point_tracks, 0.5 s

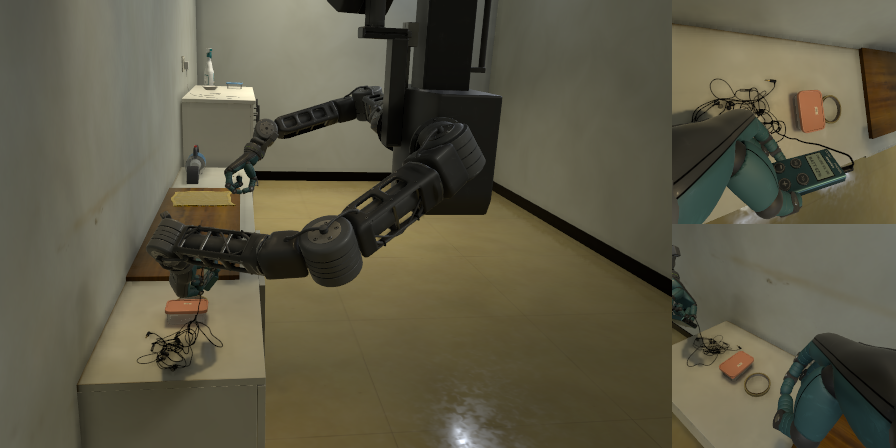R -278 -82 1827, 15 98 -13, -90 8 -42, 0, tips 17 38 105, 20 53 107, 7 44 64, -10 43 57. L -296 125 1438, 56 12 82, 62 -72 -32, 25, tips 15 -20 124, 14 -75 125, 6 -45 63, -10 -43 55. Base. Camera 715, 4 -96 -28
0: (235.6, 155.7, 1.842)
1: (244.1, 194.8, 1.831)
2: (237.5, 195.3, 1.822)
3: (0.017, 0.038, 0.105)
4: (0.020, 0.053, 0.107)
5: (0.007, 0.044, 0.064)
6: (-0.010, 0.043, 0.057)
10: (167.0, 273.9, 1.339)
11: (212.8, 270.0, 1.431)
12: (202.2, 283.3, 1.445)
13: (0.015, -0.020, 0.124)
14: (0.014, -0.075, 0.125)
15: (0.006, -0.045, 0.063)
16: (-0.010, -0.043, 0.055)
base: (0.000, 0.000, 0.000)

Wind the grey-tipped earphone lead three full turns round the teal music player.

0: (235.6, 155.7, 1.842)
1: (244.0, 194.8, 1.831)
2: (237.5, 195.2, 1.822)
3: (0.019, 0.049, 0.099)
4: (0.021, 0.044, 0.101)
5: (0.007, 0.044, 0.063)
6: (-0.010, 0.043, 0.056)
10: (161.5, 266.5, 1.294)
11: (202.6, 241.5, 1.381)
12: (199.5, 251.5, 1.397)
13: (0.017, -0.047, 0.117)
14: (0.018, -0.048, 0.118)
16: (-0.010, -0.042, 0.056)
